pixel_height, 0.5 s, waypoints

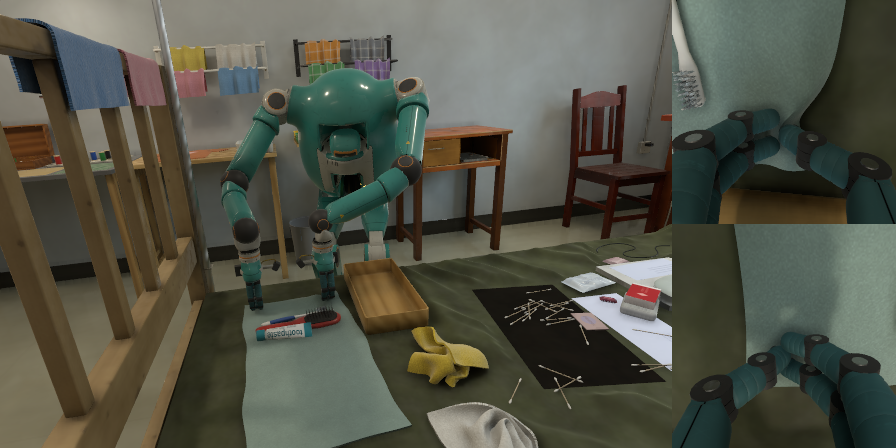R -275 574 992, -1 100 0, 22 0 -98, 0, tips 0 -4 146, 12 6 147, -12 3 148. L -67 575 1031, 0 100 -1, -21 1 98, 0, tips 0 5 141, 12 -11 145, -12 -10 144. Base. Camera 597, -2 32 95, 100 6 0

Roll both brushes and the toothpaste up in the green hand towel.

R255301032t500514489i500487492m500488491 L326293020500500500500t500481489i500520491m500517492
